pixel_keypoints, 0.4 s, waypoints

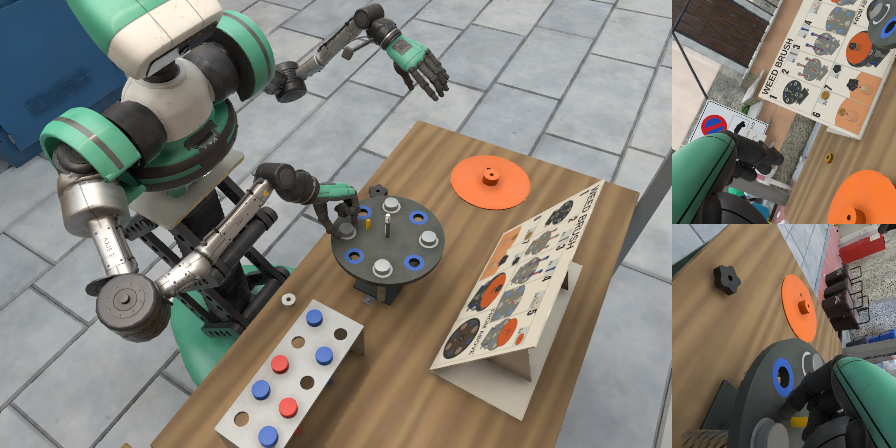R 20 3 1057, 37 80 48, 67 -59 46, 25, tips 15 19 124, 15 75 126, 7 43 69, -10 41 60, -22 41 55. L 216 -332 1216, 54 62 57, -40 -41 82, 96, tips 15 12 123, 21 -106 124, 4 -106 125, -13 -107 122, -28 -104 102. Base. Camera 966, -5 -65 -76

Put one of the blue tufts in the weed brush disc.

R485421474500501476513485473t501500500i500500500m500500504r500499505l501499505 L563241500
